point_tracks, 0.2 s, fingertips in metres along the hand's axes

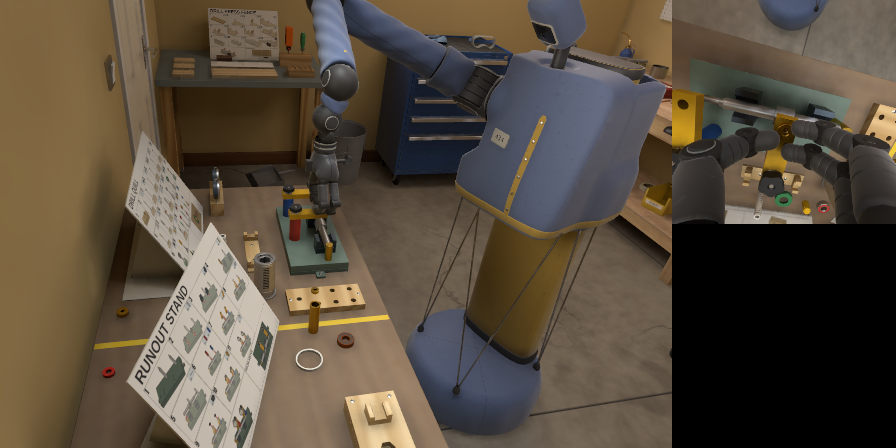R -46 -41 1402, -9 86 50, 40 49 -78, 7, tips 0 -17 159, 15 18 161, -15 7 159. Base. Camera 845, 8 -84 -53
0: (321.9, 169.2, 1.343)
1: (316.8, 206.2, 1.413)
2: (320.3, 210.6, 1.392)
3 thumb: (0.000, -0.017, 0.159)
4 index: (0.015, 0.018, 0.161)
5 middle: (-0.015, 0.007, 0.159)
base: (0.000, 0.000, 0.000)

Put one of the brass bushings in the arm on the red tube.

0: (321.8, 169.2, 1.343)
1: (317.0, 206.5, 1.412)
2: (320.0, 210.3, 1.394)
3 thumb: (0.000, -0.016, 0.158)
4 index: (0.015, 0.015, 0.159)
5 middle: (-0.015, 0.008, 0.159)
